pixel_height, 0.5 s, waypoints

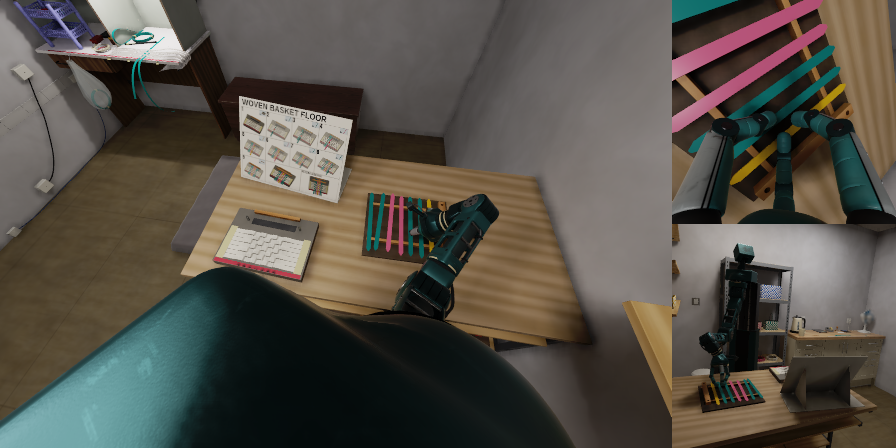R 296 706 427, 7 88 48, 92 -24 31, 22, tips 0 -20 153, 16 9 153, -16 9 153. Base. Head 44 58. Camera 766, 0 85 53, 100 0 0

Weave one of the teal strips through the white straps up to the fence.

R420223032499500500500t500501499i500500500m500500500 B500500500
